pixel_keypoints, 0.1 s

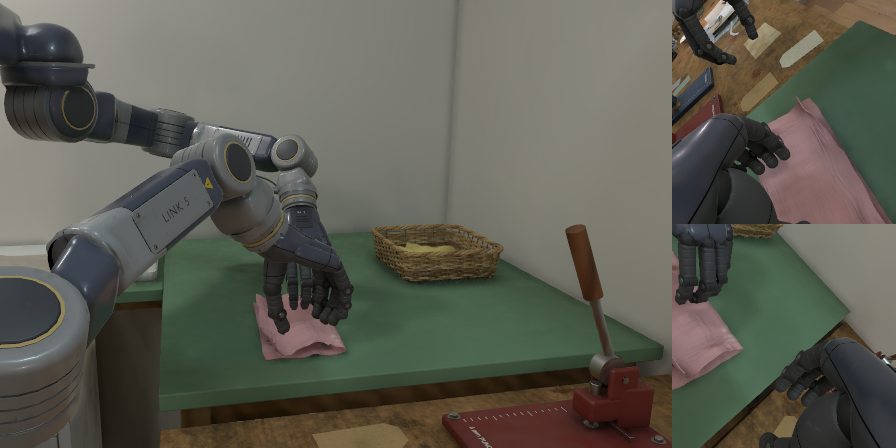R -43 116 798, 2 95 31, 80 -20 57, 40, tips 15 19 124, 21 74 125, 4 74 126, -13 75 122, -28 77 110. L -67 113 1026, -1 98 20, -19 -20 96, 60, tips 15 -9 124, 21 -84 125, 4 -84 125, -12 -84 122, -28 -87 110. Base. Camera 385, 2 -98 -21

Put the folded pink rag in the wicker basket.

R462501500444647498486626501t500499501i500500500m500500500r500500500l500500500 L459500499456596502462621497t500500500i500500500m500500500r500500500l500500500 B500500500
